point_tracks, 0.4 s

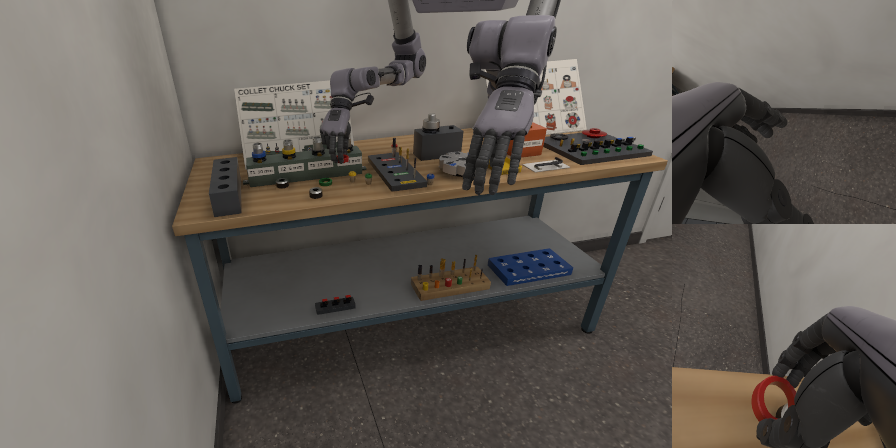R 17 -205 1199, 5 87 49, -33 47 -82, 38, tips 15 16 125, 22 69 125, 5 70 125, -12 41 57, -27 38 52. L 255 -89 681, 5 87 49, 57 -43 70, 96, tips 15 12 123, 26 -105 124, 5 -106 125, -16 -106 122, -40 -102 103. Base. Camera 1357, -5 -87 -49
0: (338.5, 115.4, 1.141)
1: (343.5, 152.1, 1.223)
2: (337.3, 158.6, 1.175)
3: (0.015, 0.016, 0.125)
4: (0.022, 0.069, 0.125)
5: (0.005, 0.070, 0.125)
6: (-0.012, 0.041, 0.057)
7: (-0.027, 0.038, 0.052)
10: (494.0, 99.8, 0.622)
11: (493.3, 160.3, 0.722)
12: (472.7, 183.3, 0.641)
13: (0.015, 0.012, 0.123)
14: (0.026, -0.105, 0.124)
15: (0.005, -0.106, 0.125)
16: (-0.016, -0.106, 0.122)
17: (-0.040, -0.102, 0.103)
base: (0.000, 0.000, 0.000)

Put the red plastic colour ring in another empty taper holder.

0: (328.3, 96.2, 1.167)
1: (335.5, 134.3, 1.239)
2: (325.6, 137.9, 1.212)
3: (0.016, 0.030, 0.122)
4: (0.022, 0.063, 0.124)
5: (0.005, 0.063, 0.123)
6: (-0.012, 0.043, 0.056)
7: (-0.027, 0.040, 0.051)
10: (493.8, 99.8, 0.622)
11: (493.2, 160.3, 0.722)
12: (472.6, 183.3, 0.641)
